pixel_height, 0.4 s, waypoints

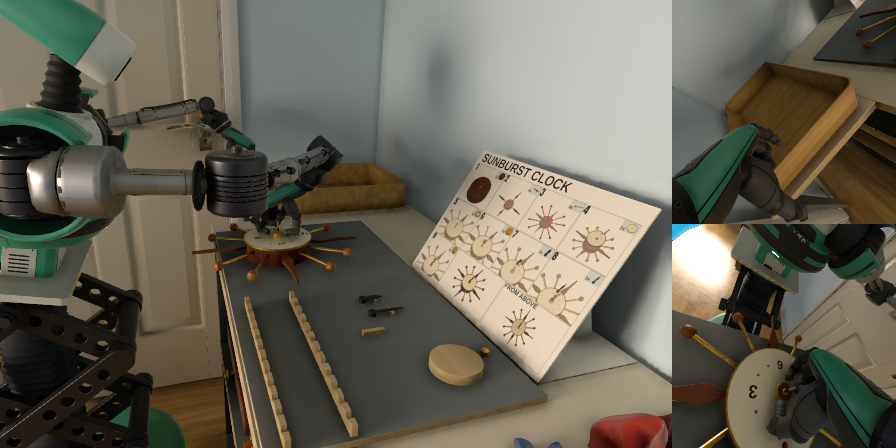R -123 401 1004, 0 100 0, -99 0 14, 18, tips 17 24 107, 17 70 108, 6 43 74, -10 40 66, -21 39 60. L -285 361 1459, -1 100 0, -100 -1 -5, 62, tips 15 6 124, 15 -99 125, 6 -43 74, -10 -40 66, -22 -39 60. Base. Camera 457, 1 34 94, 100 -3 0

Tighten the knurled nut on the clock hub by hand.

R276236055500500500493t500505500i500495500m500500499r500500500l500500499 L242169096500500500501t501499500i500500500m499500500r500500500l500500500 B500500500
